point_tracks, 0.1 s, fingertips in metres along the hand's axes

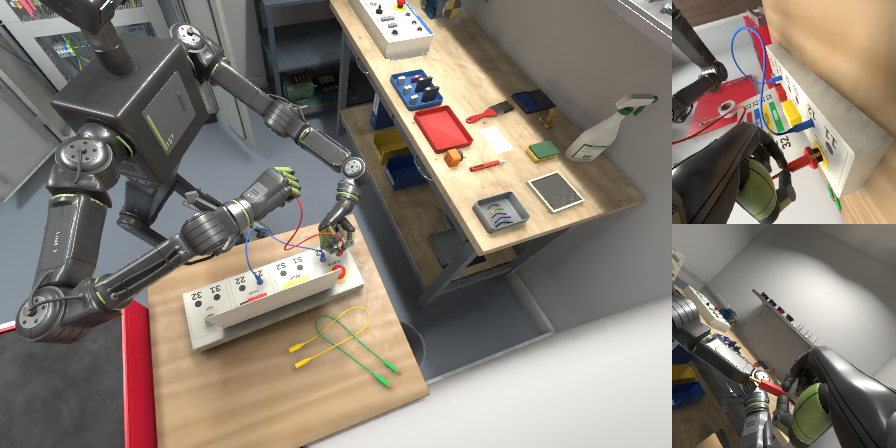R -98 -76 737, 49 2 87, 48 -84 -25, 0, tips 17 35 106, 19 54 107, 7 44 67, -10 42 60, -22 40 54. L 15 78 866, 32 94 -7, 93 -30 23, 0, tips 18 -36 106, 19 -53 108, 7 -45 63, -10 -43 56, -22 -42 51. Base. Camera 894, 4 -50 -87
0: (253.3, 182.6, 0.633)
1: (289.2, 193.1, 0.740)
2: (293.2, 185.4, 0.735)
3 thumb: (0.017, 0.035, 0.106)
4 index: (0.019, 0.054, 0.107)
5 middle: (0.007, 0.044, 0.067)
6 ring: (-0.010, 0.042, 0.060)
7 little: (-0.022, 0.040, 0.054)
10: (326.1, 209.6, 0.874)
11: (344.1, 251.2, 0.869)
12: (337.1, 253.6, 0.864)
13 thumb: (0.018, -0.036, 0.106)
14 index: (0.019, -0.053, 0.108)
15 middle: (0.007, -0.045, 0.063)
16 ring: (-0.010, -0.043, 0.056)
17 little: (-0.022, -0.042, 0.051)
base: (0.000, 0.000, 0.000)

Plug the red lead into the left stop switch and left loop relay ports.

0: (246.1, 185.1, 0.667)
1: (282.9, 201.4, 0.768)
2: (285.7, 193.4, 0.768)
3 thumb: (0.017, 0.036, 0.105)
4 index: (0.020, 0.050, 0.106)
6 ring: (-0.010, 0.042, 0.059)
7 little: (-0.021, 0.040, 0.054)
10: (326.1, 209.7, 0.874)
11: (344.2, 251.4, 0.869)
12: (337.0, 253.8, 0.864)
13 thumb: (0.018, -0.040, 0.103)
14 index: (0.020, -0.047, 0.105)
15 middle: (0.007, -0.044, 0.063)
16 ring: (-0.010, -0.042, 0.056)
